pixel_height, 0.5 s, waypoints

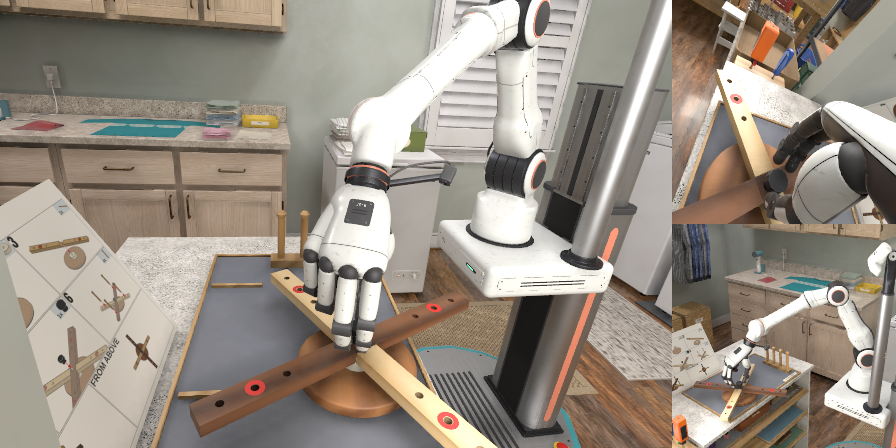R 54 351 471, -1 100 1, -24 0 -97, 39, tips 21 36 176, 33 97 178, 9 97 178, -14 57 94, -30 56 84. Camera 448, 2 39 92, 100 -6 0

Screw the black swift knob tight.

R357324097499462498501t500500500i500500500m500500500r500500500l500500500
